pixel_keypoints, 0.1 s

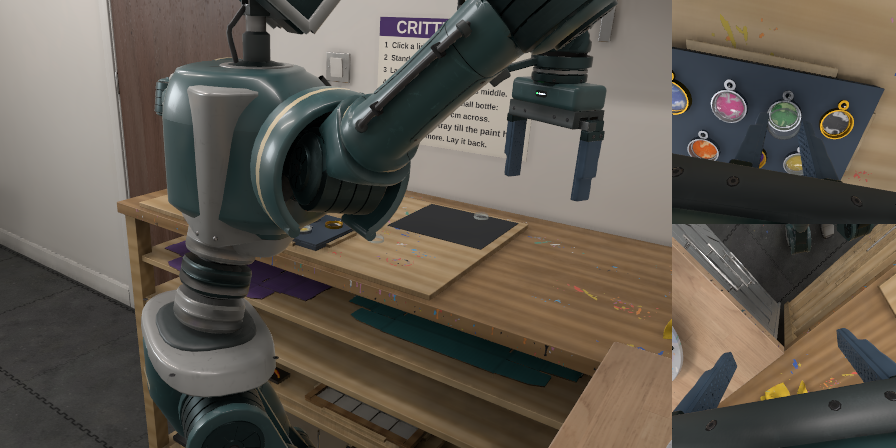R 266 -59 768, -2 94 34, -42 -31 85, 110. L -57 -47 1414, -2 94 33, 77 23 -60, 33. Base. Camera 500, 2 -94 -34

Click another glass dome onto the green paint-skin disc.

L475398501481475504469469499 B500500500
